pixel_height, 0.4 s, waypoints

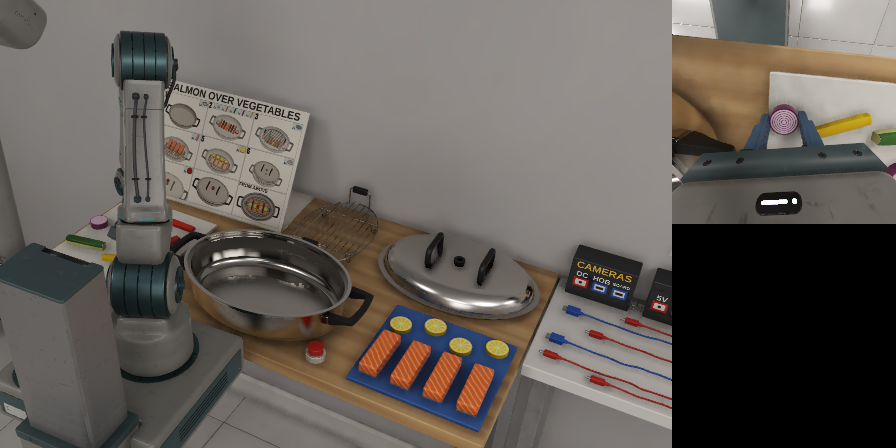R -383 1043 1350, 1 100 0, -96 1 30, 40. Base. Camera 1067, 2 56 83, 100 -4 0

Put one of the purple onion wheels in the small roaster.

R145257048500500500496 B500500500
